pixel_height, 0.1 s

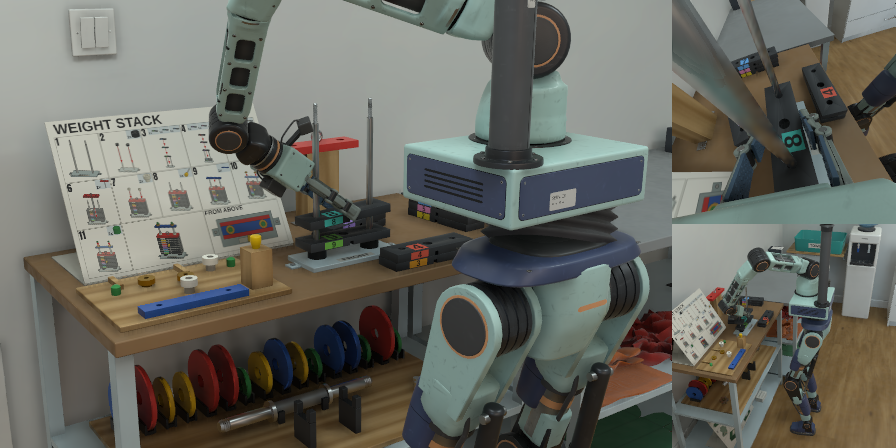R 4 412 1578, 66 60 44, 56 0 -83, 55. Base. Camera 502, 0 27 96, 100 0 0

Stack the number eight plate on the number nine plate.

R338217067500499500490 B500500500
